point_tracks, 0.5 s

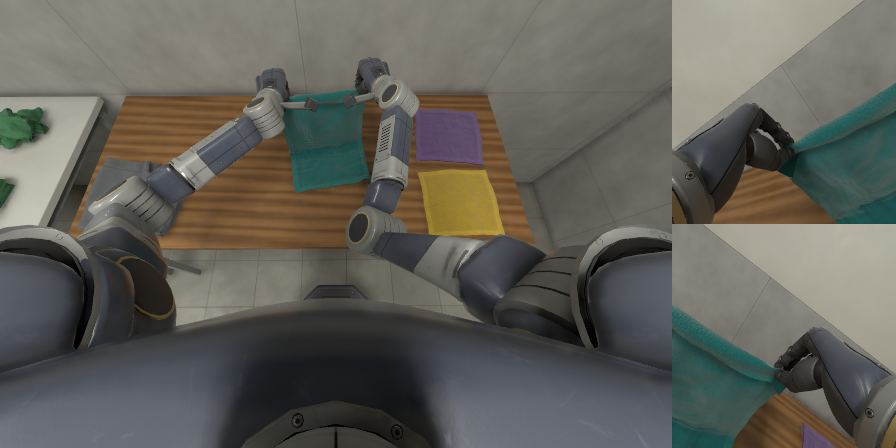R 70 -407 701, -17 -15 97, -17 -97 -18, 0, tips 15 38 125, 21 52 126, 4 52 125, -12 47 121, -28 49 109. L -148 -374 689, 1 -17 99, 11 98 17, 0, tips 16 -36 124, 21 -51 126, 8 -50 126, -13 -47 121, -28 -49 110. Base. Head 0 69. Camera 1600, 0 -36 -93
0: (371.6, 66.0, 0.585)
1: (359.2, 89.5, 0.703)
2: (358.2, 82.3, 0.700)
3: (0.015, 0.038, 0.125)
4: (0.021, 0.052, 0.126)
5: (0.004, 0.052, 0.125)
6: (-0.012, 0.047, 0.121)
7: (-0.028, 0.049, 0.109)
10: (273.5, 76.7, 0.571)
11: (285.0, 98.4, 0.691)
12: (284.0, 91.1, 0.688)
13: (0.016, -0.036, 0.124)
14: (0.021, -0.051, 0.126)
15: (0.008, -0.050, 0.126)
16: (-0.013, -0.047, 0.121)
17: (-0.028, -0.049, 0.110)
base: (0.000, 0.000, 0.000)
head: (-0.001, 1.201)

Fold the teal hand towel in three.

0: (373.4, 60.9, 0.566)
1: (360.4, 85.9, 0.685)
2: (359.4, 78.5, 0.681)
3: (0.019, 0.072, 0.107)
4: (0.019, 0.032, 0.117)
5: (0.005, 0.043, 0.120)
7: (-0.028, 0.050, 0.109)
10: (271.9, 72.2, 0.553)
11: (283.9, 95.2, 0.673)
12: (282.9, 87.6, 0.670)
13: (0.019, -0.070, 0.108)
14: (0.019, -0.029, 0.116)
15: (0.005, -0.039, 0.121)
16: (-0.013, -0.048, 0.121)
head: (0.000, 1.199)
